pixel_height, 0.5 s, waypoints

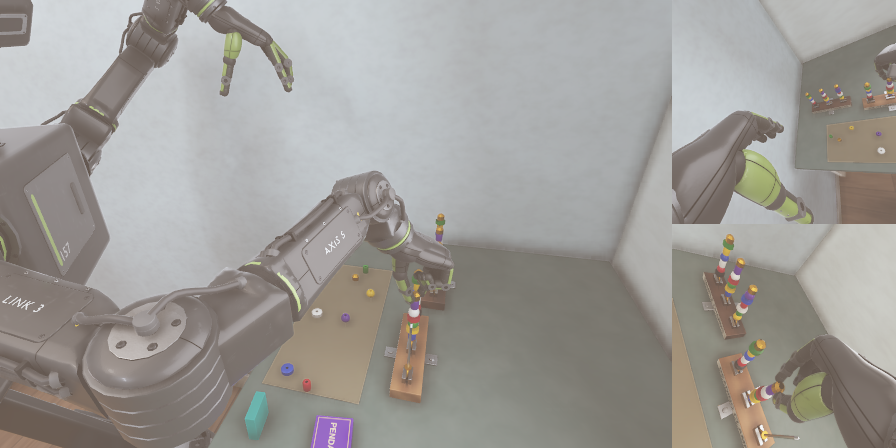R 117 400 506, 0 100 0, 92 0 40, 3, tips 11 35 124, 19 61 126, 6 44 77, -10 41 68, -21 40 61. L -153 105 758, 0 100 0, -97 0 -24, 96, tips 15 12 123, 21 -106 124, 4 -106 125, -13 -107 122, -28 -104 102. Base. Camera 544, -2 47 88, 100 4 0

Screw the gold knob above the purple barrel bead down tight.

R414292144501500500508t505494500i496505500m500500499r500500499l500500499 L255086438 B500500500
